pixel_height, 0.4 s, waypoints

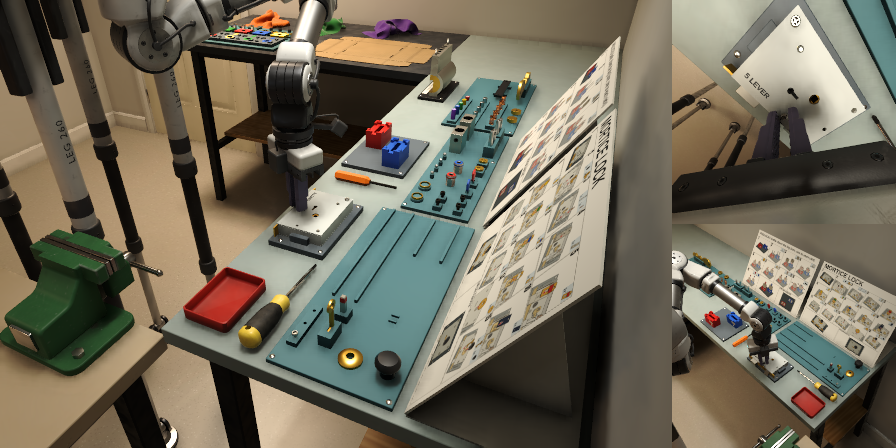R -78 486 795, 0 100 0, 58 0 -81, 13. Camera 529, -1 56 83, 100 2 0

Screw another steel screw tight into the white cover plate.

R297201042500500500487
